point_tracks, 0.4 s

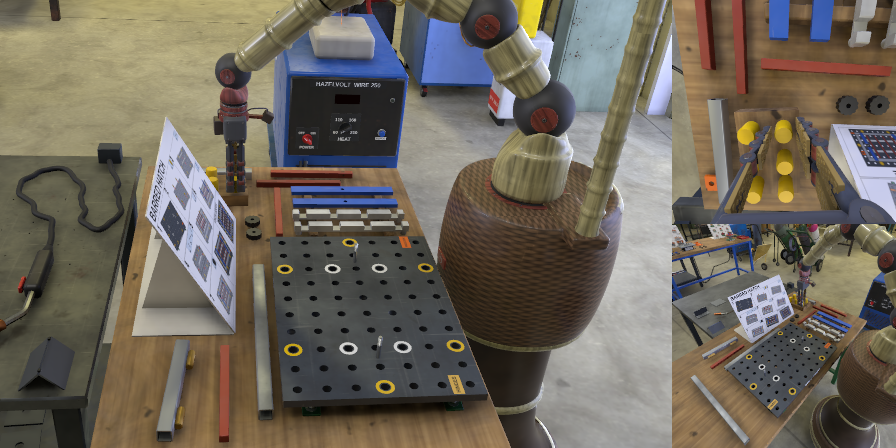R -249 -109 1821, -6 85 52, 20 52 -83, 39. Base. Camera 933, 7 -85 -52
0: (233.1, 133.8, 1.758)
1: (232.7, 173.0, 1.845)
2: (234.7, 184.2, 1.796)
base: (0.000, 0.000, 0.000)

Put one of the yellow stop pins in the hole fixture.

0: (233.3, 133.7, 1.758)
1: (233.4, 176.5, 1.829)
2: (234.1, 180.4, 1.812)
